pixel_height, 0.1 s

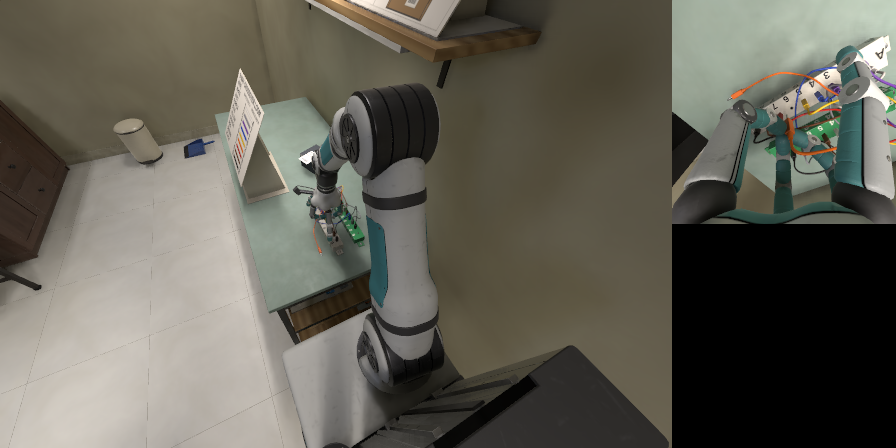R -36 682 579, -4 100 2, 88 3 47, 3, tips 0 -9 133, 89 -29 145, 6 11 134, -4 4 130, -89 -29 145. Base. Head -25 51. Camera 780, 0 78 63, 100 0 0

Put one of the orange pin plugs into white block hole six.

R324218090500500500497t500506495i500500500m496491493r501500498l500500500 B500500500
